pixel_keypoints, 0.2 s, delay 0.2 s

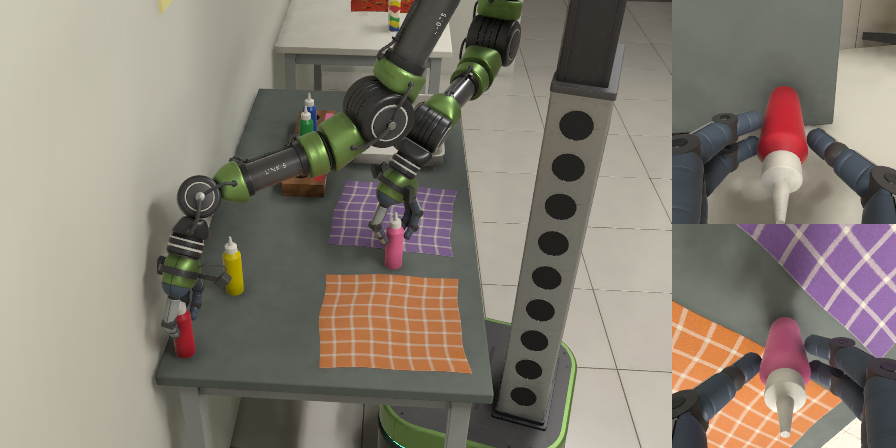R 120 21 1618, 0 82 57, 81 -33 48, 34, tips 0 -26 145, 12 25 147, -12 25 146. L -276 172 1402, -12 80 59, -24 56 -80, 35, tips 0 27 145, 12 -25 147, -12 -25 147. Base. Camera 1022, 0 -82 -57

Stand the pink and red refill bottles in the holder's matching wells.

R560442501551519504564511498t500505499i500495499m500496499 L346567501341652507349633495t500496499i500504499m500504499 B500500500
